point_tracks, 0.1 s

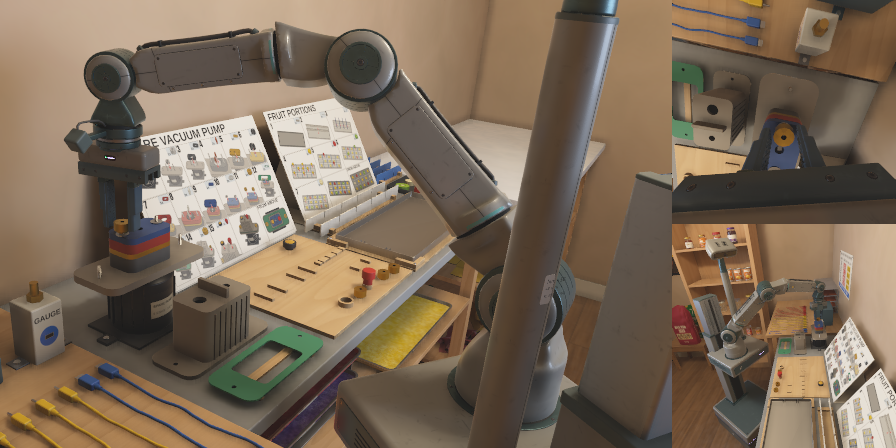R -334 -5 956, -8 93 35, -97 -16 19, 32. Base. Camera 563, 9 -93 -35
0: (117.8, 144.5, 0.914)
1: (135.9, 222.3, 0.951)
2: (106.1, 217.1, 0.961)
base: (0.000, 0.000, 0.000)

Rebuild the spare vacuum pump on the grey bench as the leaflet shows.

0: (117.8, 144.3, 0.913)
1: (138.5, 219.2, 0.962)
2: (103.5, 219.8, 0.948)
